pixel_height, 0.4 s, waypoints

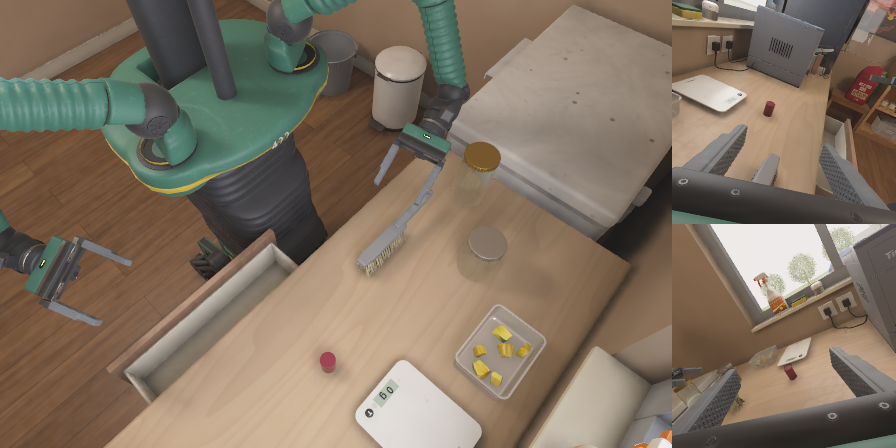R -443 776 328, 93 7 -37, -37 29 -88, 110. L 129 803 578, -50 36 -79, -86 -10 50, 90. Base. Camera 1016, -1 85 52, 100 1 0

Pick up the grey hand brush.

R107289240500500500500 L404191178530514471489 B500500500
